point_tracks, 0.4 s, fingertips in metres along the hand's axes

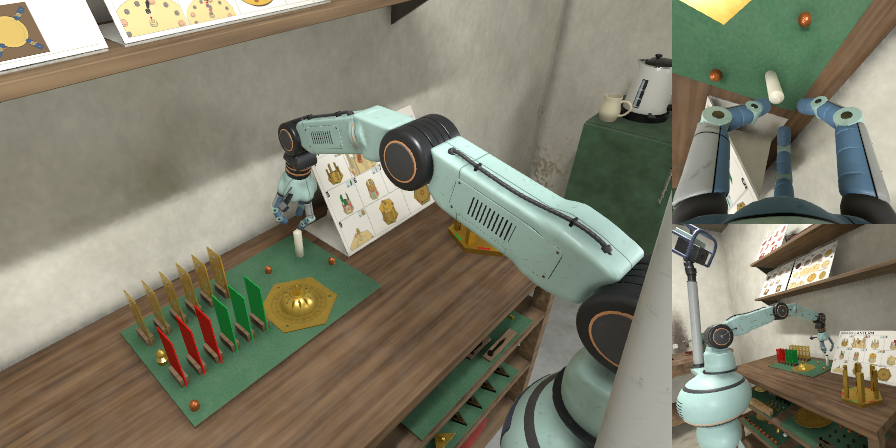R -103 -14 1182, -10 71 70, -67 -57 48, 36, tips 0 -26 147, 22 13 147, -23 13 147. Base. Camera 1587, -5 -82 -57
0: (296.5, 180.9, 1.098)
1: (301.3, 223.7, 1.168)
2: (287.5, 211.3, 1.195)
3 thumb: (0.000, -0.026, 0.147)
4 index: (0.022, 0.013, 0.147)
5 middle: (-0.023, 0.013, 0.147)
base: (0.000, 0.000, 0.000)

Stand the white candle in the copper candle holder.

0: (298.0, 191.6, 1.108)
1: (302.9, 233.2, 1.178)
2: (289.0, 220.6, 1.205)
